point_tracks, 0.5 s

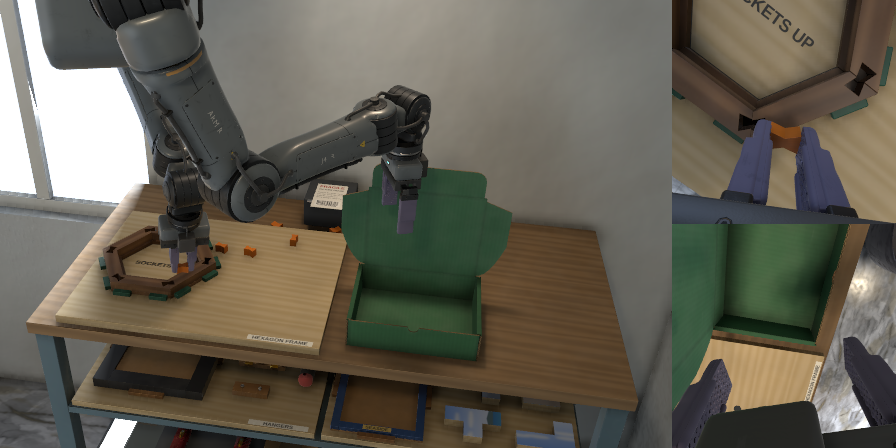R 114 -22 1440, -3 85 53, 21 52 -83, 94. L -318 82 1593, -16 72 67, 95 -8 32, 23. Base. Camera 1007, 3 -85 -53
0: (401.1, 153.8, 1.377)
1: (387.9, 196.4, 1.487)
2: (405.0, 227.3, 1.393)
10: (183.2, 220.4, 1.512)
11: (191.8, 261.4, 1.600)
12: (171.0, 263.4, 1.586)
base: (0.000, 0.000, 0.000)

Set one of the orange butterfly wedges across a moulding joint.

0: (401.2, 153.8, 1.376)
1: (388.0, 196.4, 1.487)
2: (405.1, 227.4, 1.392)
10: (169.7, 229.8, 1.500)
11: (171.4, 269.8, 1.586)
12: (161.6, 271.0, 1.579)
